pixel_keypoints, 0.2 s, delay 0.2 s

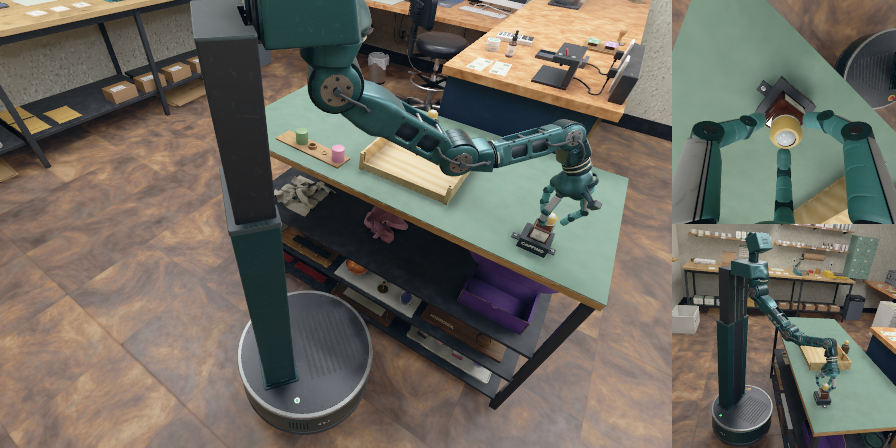R 594 -21 986, -5 72 70, -90 -34 28, 51, tips 0 -33 152, 30 17 153, -30 17 152. Base. Camera 764, 4 -71 -70

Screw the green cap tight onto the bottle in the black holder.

R725404502718465502688452500t500495500i504502500m497503500 B500500500
